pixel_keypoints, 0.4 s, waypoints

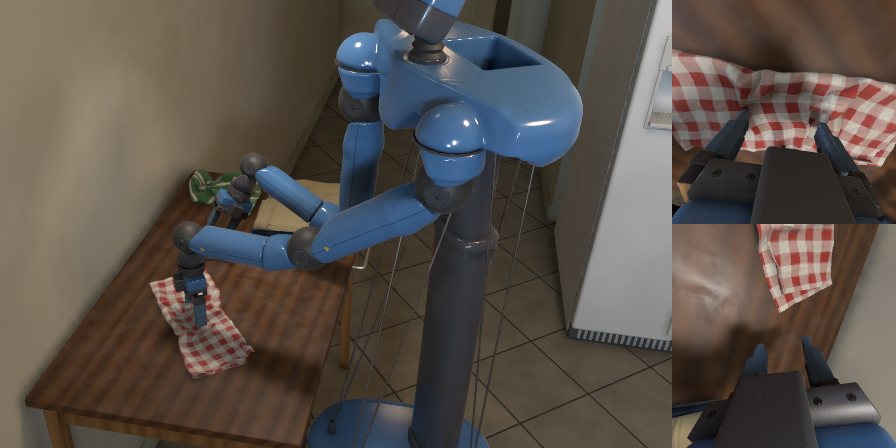R -336 24 2070, -49 81 31, -80 -28 -53, 50. L -360 219 1871, -3 84 54, -40 -50 77, 94. Base. Camera 2041, 3 -84 -54

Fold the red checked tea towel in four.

R395460493391517496368510497 L358556486355595486366635485 B500500500
